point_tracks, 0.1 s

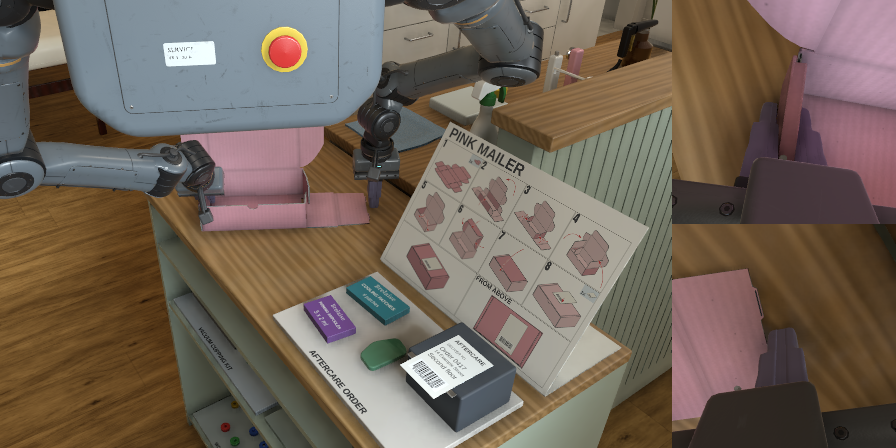R 83 -53 1467, -2 77 64, 100 -3 6, 0. L -286 -62 1464, -6 26 96, 100 -4 7, 13. Base. Camera 801, 1 -83 -56
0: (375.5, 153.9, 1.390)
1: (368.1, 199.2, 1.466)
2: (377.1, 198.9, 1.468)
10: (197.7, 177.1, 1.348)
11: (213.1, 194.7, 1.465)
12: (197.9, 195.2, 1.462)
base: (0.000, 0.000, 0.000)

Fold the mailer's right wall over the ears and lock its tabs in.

0: (374.2, 157.6, 1.393)
1: (366.9, 202.5, 1.469)
2: (375.8, 202.2, 1.471)
10: (198.3, 182.3, 1.351)
11: (211.6, 198.7, 1.468)
12: (200.7, 199.1, 1.467)
